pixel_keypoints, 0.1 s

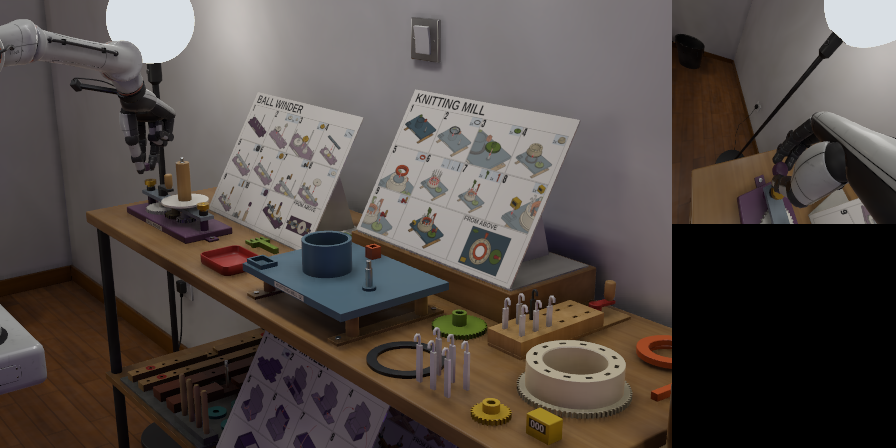R -458 -143 2284, 3 96 27, 19 -27 94, 16, tips 20 48 176, 35 84 178, 8 86 177, -15 61 79, -31 59 72. Base. Camera 638, -2 -95 -30

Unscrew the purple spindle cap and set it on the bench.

R299350514302425518305421512t506542481i495477490m499481491r500500500l501500500 B500500500
